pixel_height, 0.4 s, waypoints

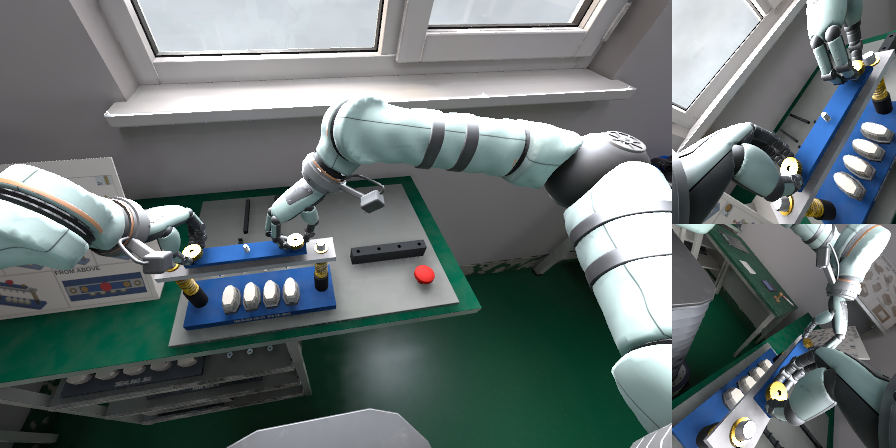R -58 348 267, 0 100 0, -97 0 -26, 19, tips 13 24 104, 19 55 105, 5 56 105. L -221 348 240, 0 100 -1, -10 -1 -100, 20, tips 14 -24 104, 20 -56 105, 5 -57 105. Base. Head -9 41. Camera 552, 2 76 66, 100 -2 0

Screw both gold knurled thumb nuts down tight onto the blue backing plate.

R295238204500592500485t502511497i500494499m500492498 L190250205501597499485t499490497i499506499m500506498 B500500500
